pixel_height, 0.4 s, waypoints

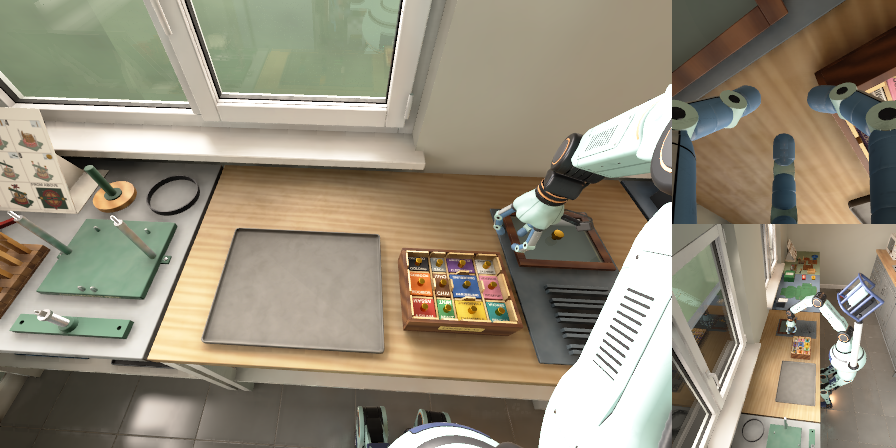R 443 604 397, 0 100 0, -91 0 -41, 39, tips 0 -28 147, 24 14 147, -24 14 146. Base. Head 3 54. Camera 709, 0 81 58, 100 0 0

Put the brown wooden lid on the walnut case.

R563224091500513500499t500500500i500500500m500500500
